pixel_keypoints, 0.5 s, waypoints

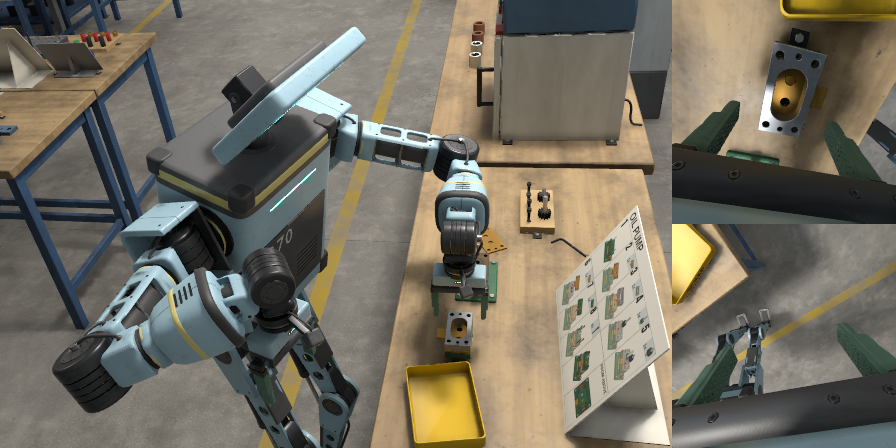R -78 247 1167, 11 80 59, -52 55 -65, 110. L 278 196 1559, 11 80 58, -97 -3 23, 93. Base. Camera 1196, -11 -80 -59

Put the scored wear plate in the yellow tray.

R441640501 L633476573610535570657538571 B500500500
